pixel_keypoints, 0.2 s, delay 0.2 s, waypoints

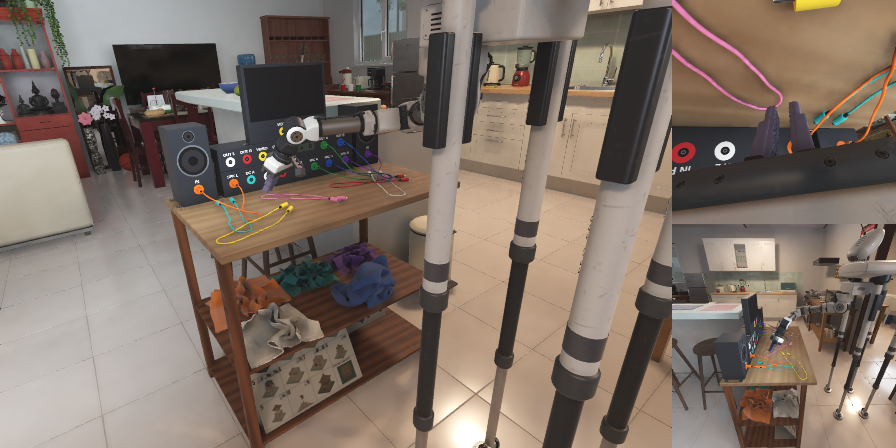R -222 -119 1241, -45 70 55, -43 37 -82, 14. Base. Camera 1209, -5 -92 -39

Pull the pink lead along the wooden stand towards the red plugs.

R441413517432453516426458517 B500500500
